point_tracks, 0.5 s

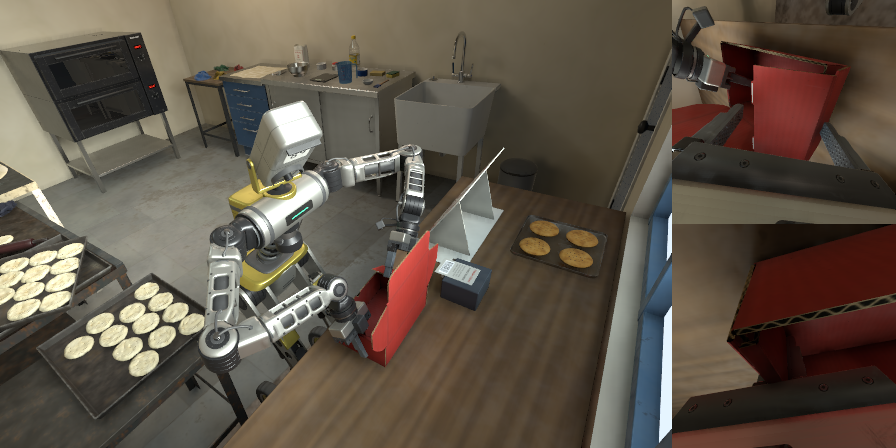R 76 335 979, 41 86 31, 58 -51 64, 9. L 179 149 1081, -23 97 -5, 58 18 80, 108. Base. Camera 865, -9 -81 -57
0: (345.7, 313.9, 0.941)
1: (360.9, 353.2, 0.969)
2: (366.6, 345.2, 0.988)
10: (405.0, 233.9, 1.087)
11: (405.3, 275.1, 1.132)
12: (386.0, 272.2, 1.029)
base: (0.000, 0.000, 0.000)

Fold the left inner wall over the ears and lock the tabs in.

0: (345.1, 315.0, 0.945)
1: (361.7, 353.0, 0.975)
2: (365.6, 347.6, 0.987)
10: (408.3, 232.4, 1.098)
11: (405.3, 275.3, 1.130)
12: (387.8, 266.4, 1.029)
